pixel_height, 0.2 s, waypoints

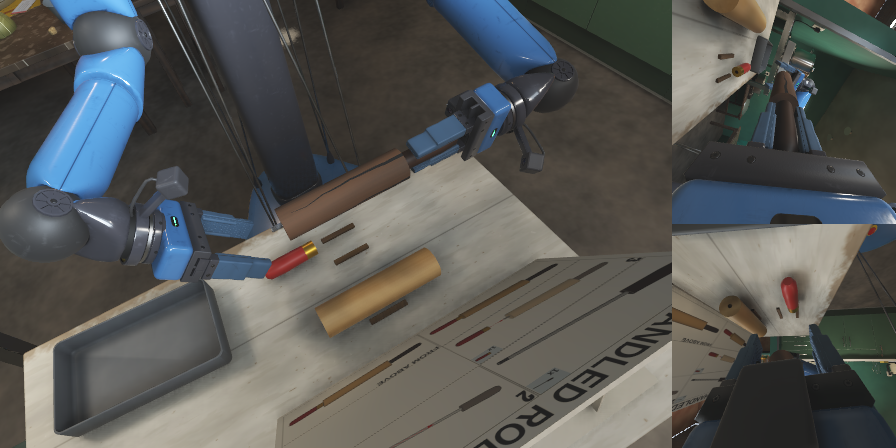R -181 438 263, 66 71 23, -46 14 88, 69. L 54 406 373, -88 1 -47, 8 -98 -17, 26. Base. Camera 541, -12 83 55, 99 14 0

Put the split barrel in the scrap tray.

R242236141489500496503 L417152136500500501474 B500500500
